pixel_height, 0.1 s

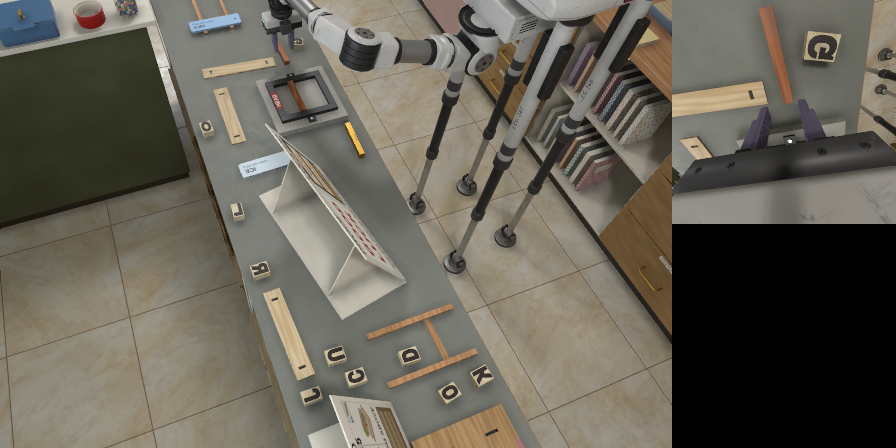R -119 1144 1381, 0 100 1, 93 -1 37, 39. Base. Camera 1212, 3 84 53, 100 -4 0

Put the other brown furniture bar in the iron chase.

R280041059500499501500 B500500500
